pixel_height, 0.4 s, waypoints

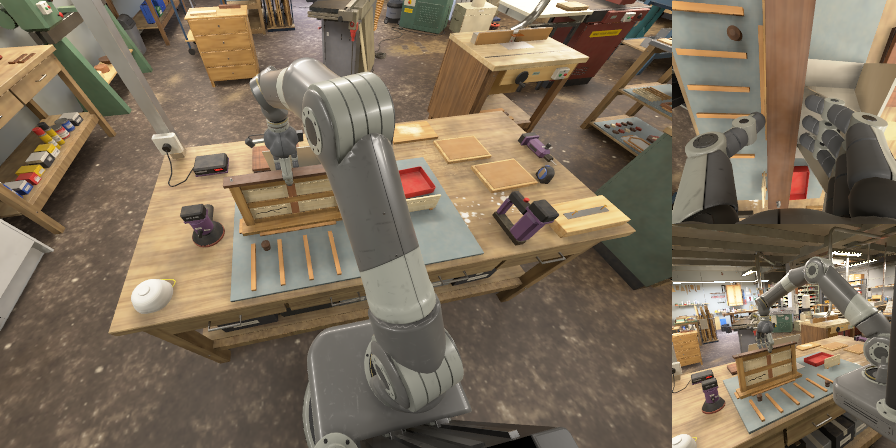R -164 580 654, -1 100 5, -20 -5 98, 50, tips 0 -38 176, 30 36 178, 0 36 178, -30 35 178. Base. Head -11 53. Camera 846, 0 80 60, 100 0 0

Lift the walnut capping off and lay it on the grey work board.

R287171266500500500476t500506500i500492500m500492500r500492500 B500500499
